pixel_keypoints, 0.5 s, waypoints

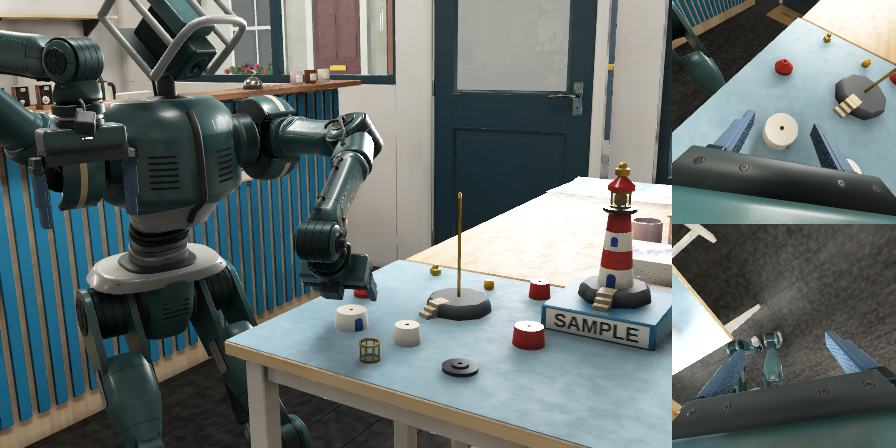R -344 -16 1042, 3 97 24, -80 16 -57, 110. L 22 120 1310, 23 45 86, 96 5 -28, 78. Base. Camera 497, -3 -97 -24

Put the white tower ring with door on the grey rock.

R246354500 L498597517541638516488632516 B500500500
